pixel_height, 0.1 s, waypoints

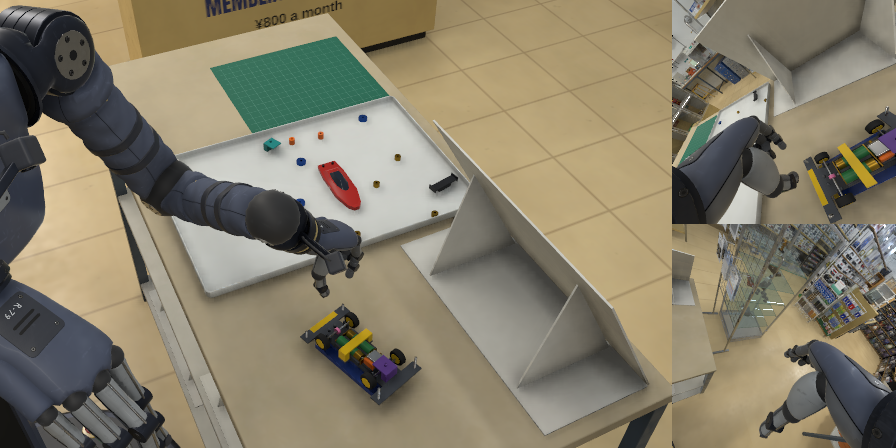R -191 541 341, 0 100 0, 91 0 -42, 96, tips 15 -12 123, 21 106 124, 4 106 125, -13 107 122, -28 104 102. L 3 923 817, 0 100 0, -72 0 -69, 23, tips 15 -20 124, 15 -74 125, 6 -43 74, -10 -40 66, -21 -39 60. Base. Camera 1010, 0 70 71, 100 0 0

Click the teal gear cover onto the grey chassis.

R093412468500500500500t500500500 L326254089500502500498t500499500i500502500m499500500r500500500l500500499 B500500500
